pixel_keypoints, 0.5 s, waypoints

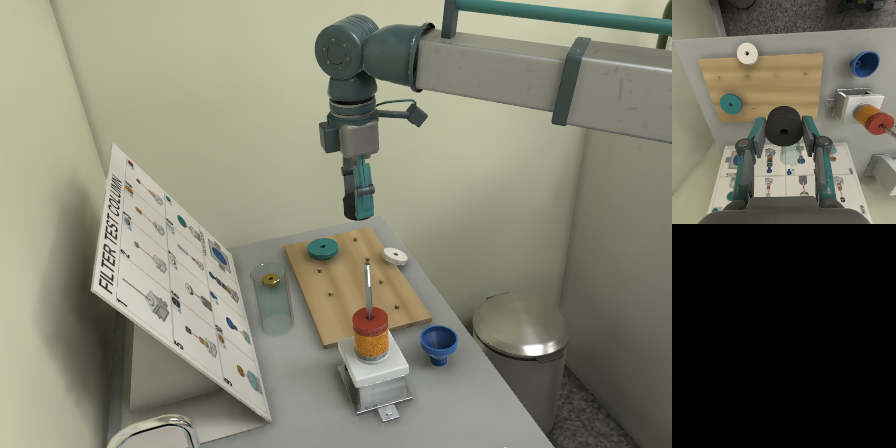R 34 -36 861, 7 85 52, 27 48 -83, 45. Camera 600, -8 -86 -51

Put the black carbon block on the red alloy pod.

R523375231521501253535534250
